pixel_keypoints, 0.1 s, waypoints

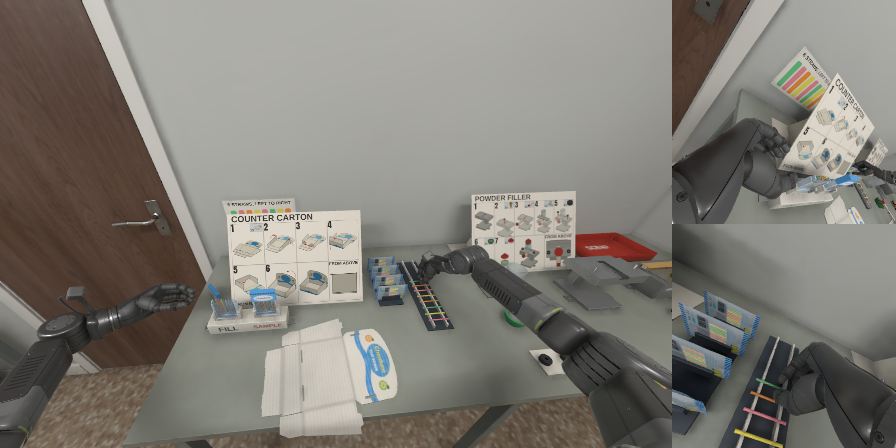R 303 194 794, -21 81 54, 0 -56 83, 2, tips 15 35 125, 16 60 126, 7 44 74, -10 40 66, -22 39 59. L -414 205 618, 98 10 19, 13 41 -90, 30, tips 15 -24 125, 21 -69 126, 4 -69 125, -12 -70 122, -27 -72 109. Base. Camera 1439, 0 -84 -54

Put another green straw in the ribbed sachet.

R599544503584583508583579497t500500500i499501500m500500500r500500500l500500500 L301607500347617506353602494t500500500i500501500m500500500r500500500l500501500 B500500500
